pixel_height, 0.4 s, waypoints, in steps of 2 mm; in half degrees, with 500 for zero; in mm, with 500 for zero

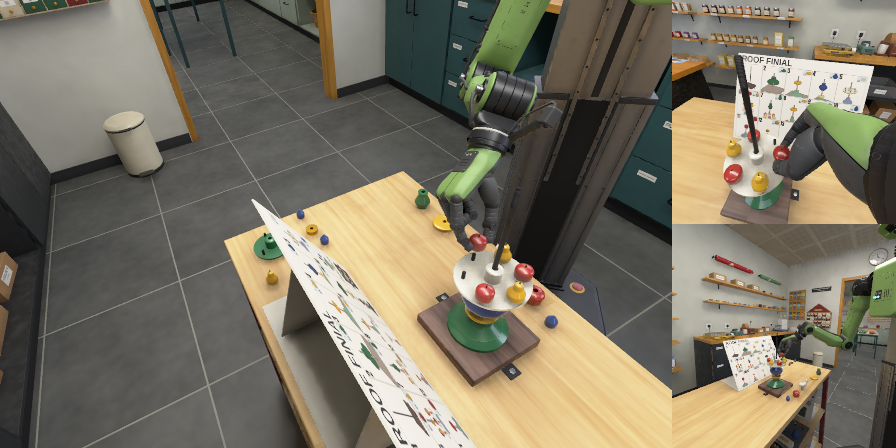R 187 434 422, 19 87 -46, -92 1 -38, 10, tips 15 29 124, 15 64 125, 7 44 63, -10 42 56. Camera 1403, -5 67 74, 100 8 0

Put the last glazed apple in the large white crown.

R475240484499500500490t501511498i502489497m500500500r500500500
